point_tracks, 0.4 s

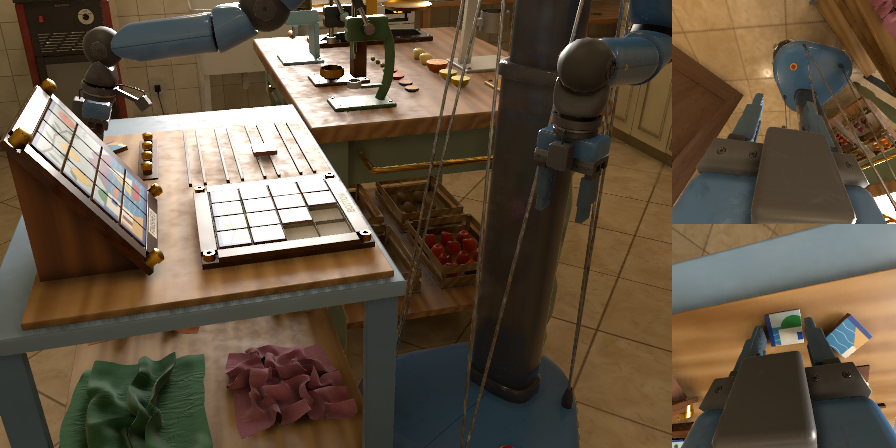R -498 -140 1327, -24 89 39, -23 -45 86, 56. L 357 -27 1019, 2 89 46, -70 -32 63, 56. Base. Camera 1399, -1 -89 -46
0: (97.6, 98.1, 1.279)
1: (90.4, 161.3, 1.294)
2: (93.8, 148.1, 1.360)
10: (573.4, 133.5, 0.963)
11: (539.8, 198.8, 1.043)
12: (584.8, 213.4, 0.994)
base: (0.000, 0.000, 0.000)

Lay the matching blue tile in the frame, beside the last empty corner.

0: (97.9, 101.0, 1.282)
1: (90.7, 164.1, 1.296)
2: (94.0, 150.8, 1.362)
10: (573.6, 133.4, 0.963)
11: (539.9, 198.8, 1.043)
12: (584.9, 213.4, 0.994)
